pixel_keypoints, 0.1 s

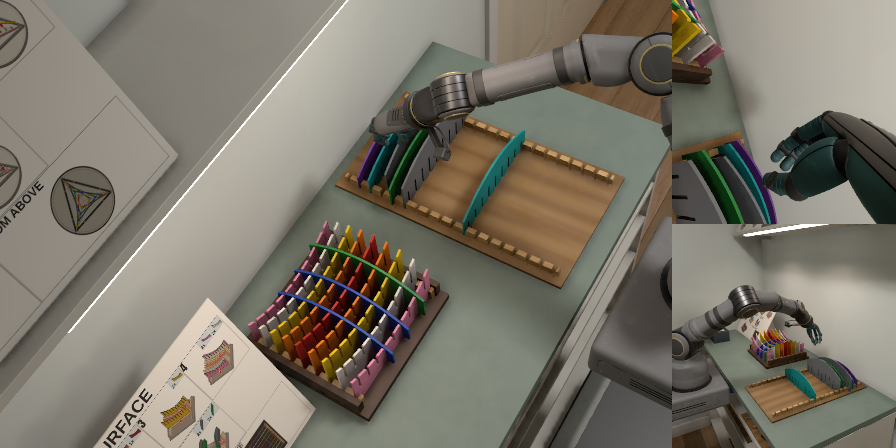R 102 -150 1633, 13 26 96, -98 -10 16, 13, tips 13 27 105, 18 52 106, 3 52 106. Base. Camera 1453, -14 -55 -83

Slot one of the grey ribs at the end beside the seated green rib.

R556303516574347513555341516t500500500i500501500m500500500 B500500500
